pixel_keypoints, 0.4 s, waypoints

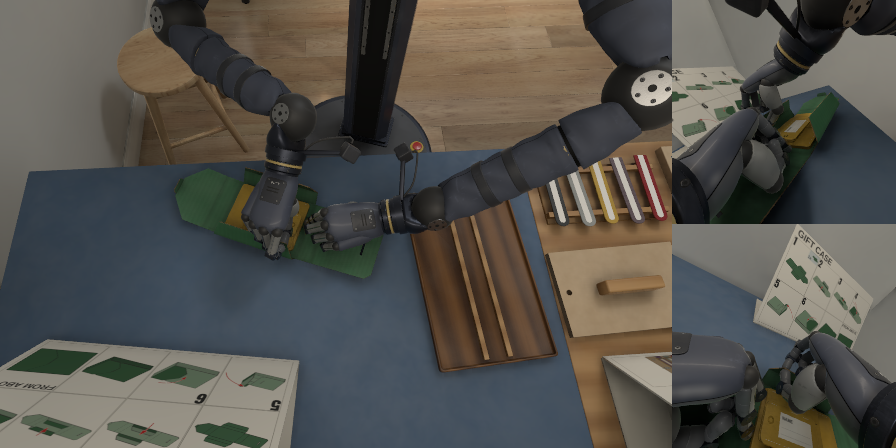R -94 43 695, -3 69 73, -33 68 -66, 0, tips 18 43 105, 19 57 107, 7 45 63, -10 42 56, -22 42 51. L -43 -3 744, -64 12 76, 75 -13 65, 0, tips 21 -44 80, 17 -51 126, 6 -43 74, -10 -40 66, -22 -39 60. Base. Camera 1501, 1 -36 -93

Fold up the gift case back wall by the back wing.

R455429564455512532449523522t501507495i501493496m500500500r499500499l500500500 L519483506481496505473498506t500500500i499497500m500500500r500501500l500500500 B500500500
